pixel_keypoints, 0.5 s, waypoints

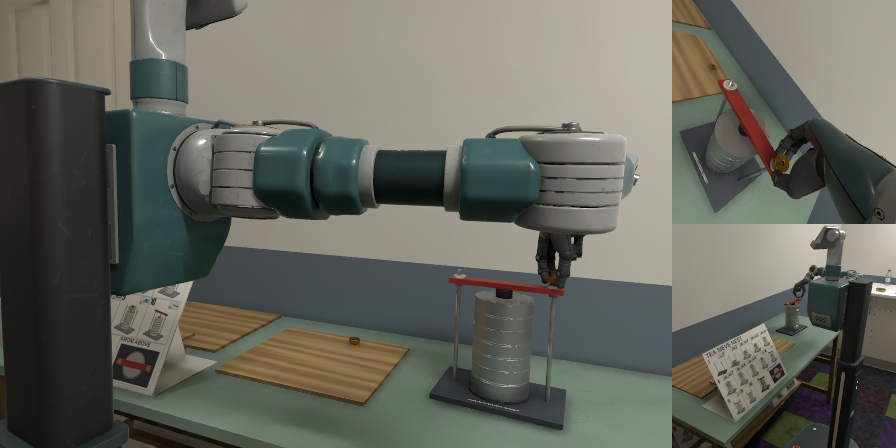R 393 97 837, -2 99 10, -1 -10 99, 19, tips 14 28 124, 23 62 125, 6 62 125, -10 40 62, -21 40 55. Base. Camera 416, 2 -100 -10

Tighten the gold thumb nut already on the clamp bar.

R720479502712579516719576488t502513497i499494497m500492497r500501495l500500497 B500500500
